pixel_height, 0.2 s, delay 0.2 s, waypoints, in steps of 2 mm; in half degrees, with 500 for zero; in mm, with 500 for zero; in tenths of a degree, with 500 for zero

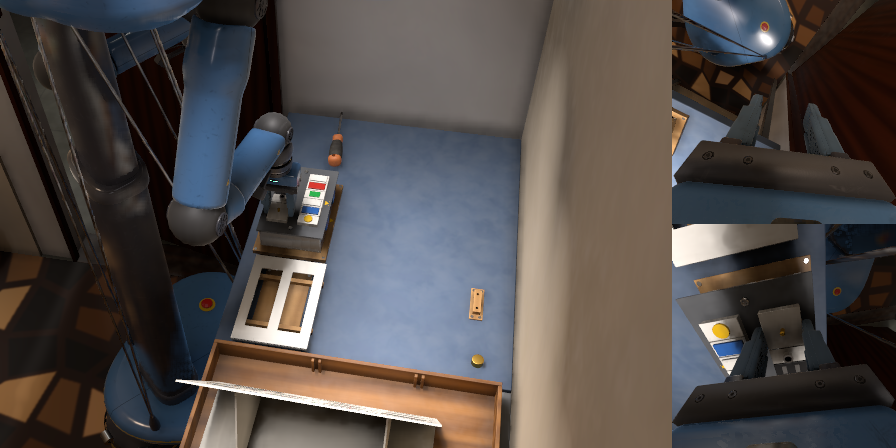R -124 1313 1201, 0 100 0, -98 0 18, 44. L -317 1266 1527, 0 100 0, -27 0 96, 53. Base. Camera 2214, 0 75 66, 100 0 0

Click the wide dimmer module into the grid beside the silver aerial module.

R279207450499499500509 L204094474 B500500500
